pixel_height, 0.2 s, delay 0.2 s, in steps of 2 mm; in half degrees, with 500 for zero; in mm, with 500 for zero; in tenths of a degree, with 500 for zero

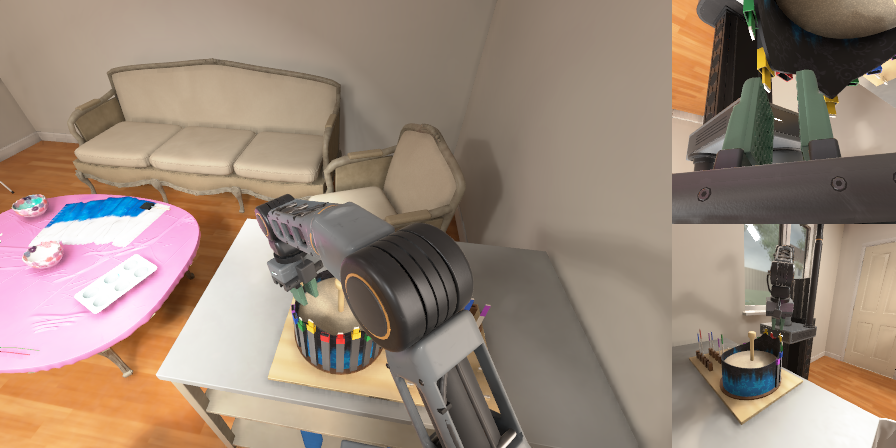R -66 553 401, 22 95 -24, 73 0 69, 20. Base. Camera 1574, 0 66 75, 100 0 0

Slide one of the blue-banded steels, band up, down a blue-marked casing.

R341269524500484499500 B500500500
